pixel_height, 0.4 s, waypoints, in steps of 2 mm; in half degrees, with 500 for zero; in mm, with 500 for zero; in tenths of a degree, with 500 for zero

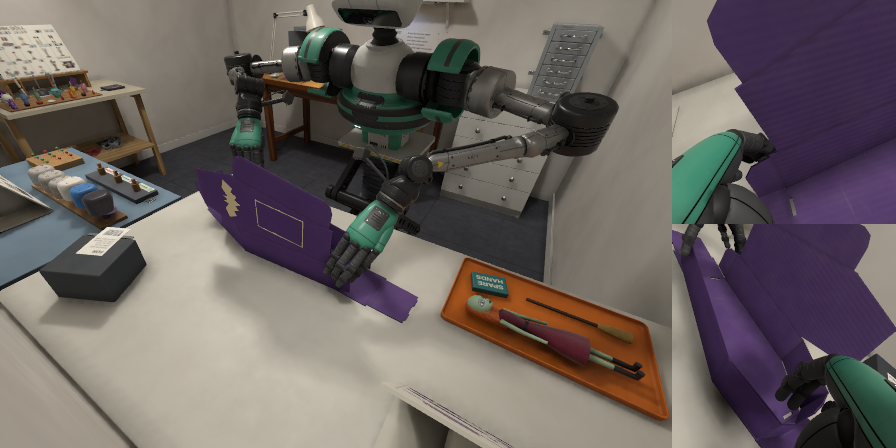R -197 376 737, 4 100 -4, 1 -4 -100, 52, tips 15 13 124, 24 80 125, 6 80 125, -9 40 66, -21 39 60. L 30 428 476, -31 93 19, 50 -1 87, 96, tips 15 13 122, 21 -110 122, 4 -104 125, -13 -119 114, -27 -100 105. Base. Camera 1272, 2 59 81, 100 -3 0

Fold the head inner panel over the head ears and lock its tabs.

R244167447483470498499t500500500i500500500m500500499r500500500l500500501 L344254422500500500500t500499500i500501500m500500500r500500500l500499499 B500500500
